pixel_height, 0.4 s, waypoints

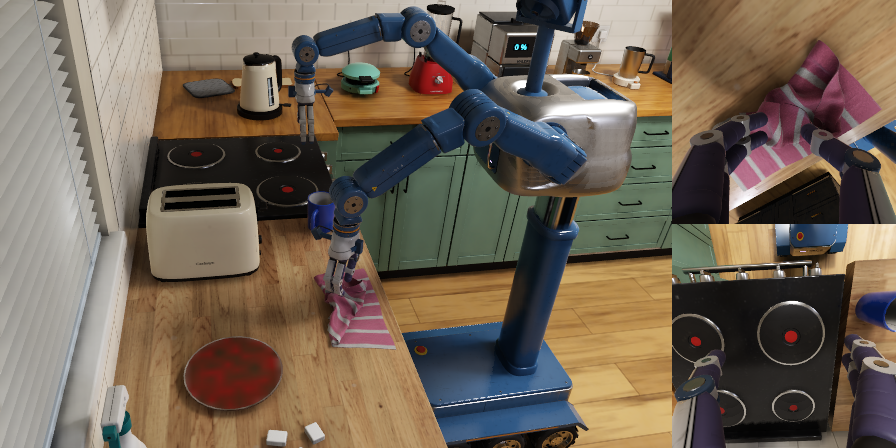R -62 728 1641, 0 100 0, 19 0 -98, 126, tips 0 -75 146, 12 74 147, -12 74 147. L 57 872 1094, 0 100 0, 49 0 87, 36, tips 0 27 146, 12 -26 147, -12 -26 147. Camera 931, 3 54 84, 100 -5 0

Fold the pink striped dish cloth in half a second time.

R303128203500500500500 L339288041499496500489t500495499i500505499m500505499
